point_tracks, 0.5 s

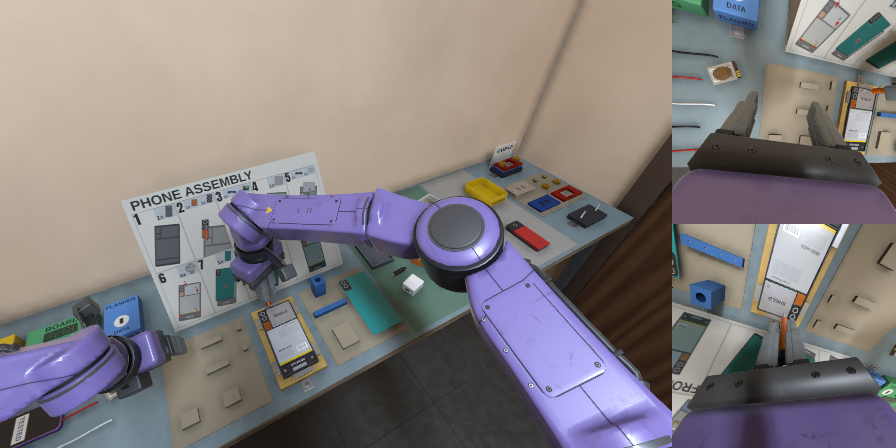R -148 143 677, 0 75 66, -52 57 -64, 11. L -309 231 555, -8 33 94, 89 -40 22, 70. Base. Camera 1450, 0 -75 -66
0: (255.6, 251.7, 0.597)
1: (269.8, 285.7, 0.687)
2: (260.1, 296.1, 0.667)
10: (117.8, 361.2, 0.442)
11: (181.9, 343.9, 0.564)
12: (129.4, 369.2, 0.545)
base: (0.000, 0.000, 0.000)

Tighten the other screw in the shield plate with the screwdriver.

0: (255.6, 249.8, 0.598)
1: (263.3, 285.8, 0.684)
2: (266.8, 292.5, 0.671)
10: (117.6, 361.1, 0.442)
11: (181.9, 343.8, 0.564)
12: (129.5, 369.2, 0.545)
